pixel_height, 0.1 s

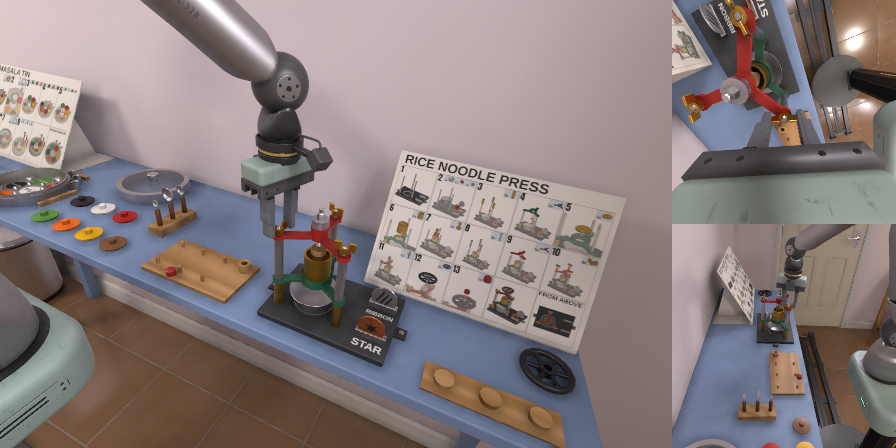R -69 300 483, 0 100 0, -63 0 -77, 35. Base. Camera 490, 5 51 86, 100 -9 0

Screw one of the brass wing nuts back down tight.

R278224191500501500515 B500500500
